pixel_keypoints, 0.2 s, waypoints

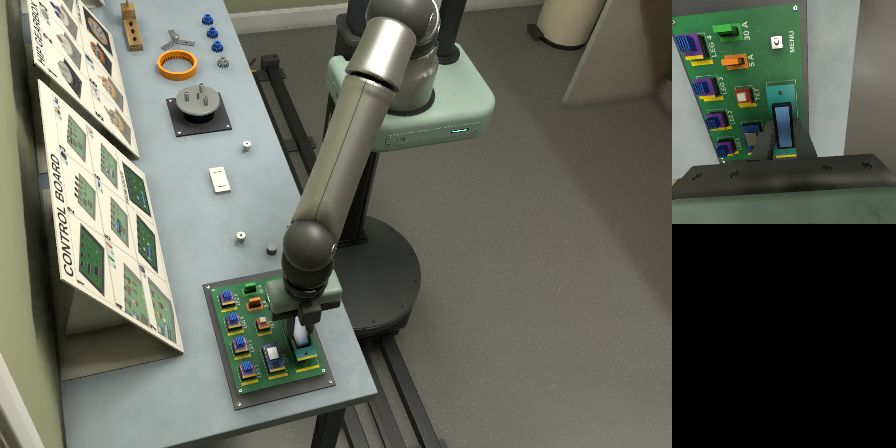R -61 172 1211, -11 64 76, 94 -17 28, 23. Base. Camera 1087, 11 -64 -76

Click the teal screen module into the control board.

R468594505457658507468654502 B501500500
